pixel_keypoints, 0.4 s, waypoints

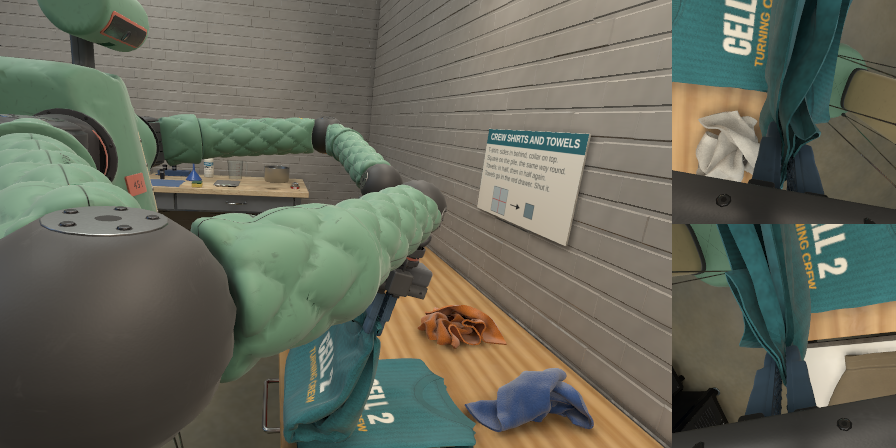R 62 169 669, -31 93 20, 94 27 21, 7. L 31 114 875, -30 93 20, -94 -26 -21, 7. Base. Camera 1387, 7 -97 -24

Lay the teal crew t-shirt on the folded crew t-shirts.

R633641573590720561604729564 L589571556557634549565640548 B500500500
